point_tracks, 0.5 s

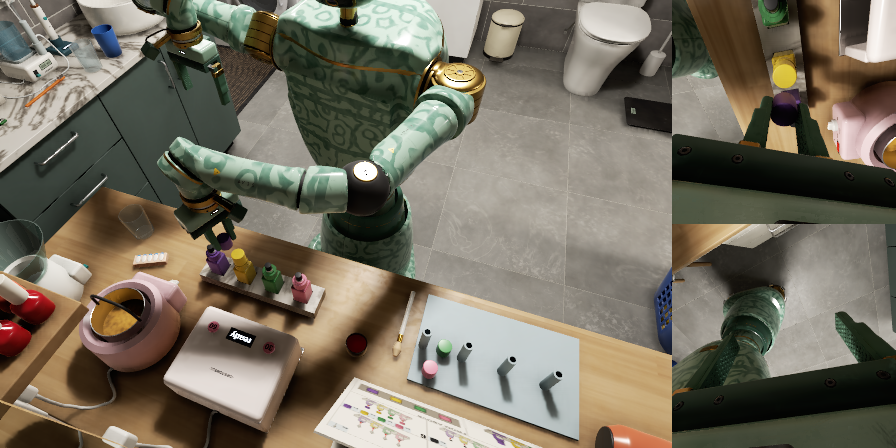R -304 -310 918, 4 61 79, -84 -41 36, 110. L -233 31 812, 6 62 78, -70 58 -41, 27. Base. Camera 805, -4 -61 -79
0: (187.4, 39.8, 0.823)
1: (225.3, 98.3, 0.895)
2: (185.1, 82.3, 0.941)
10: (203.8, 199.5, 0.717)
11: (212.9, 245.0, 0.802)
12: (231.5, 231.4, 0.821)
base: (0.000, 0.000, 0.000)

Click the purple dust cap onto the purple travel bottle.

0: (187.4, 39.7, 0.823)
1: (225.3, 98.3, 0.895)
2: (185.1, 82.4, 0.941)
10: (180.5, 193.5, 0.730)
11: (196.6, 235.0, 0.820)
12: (204.7, 229.4, 0.829)
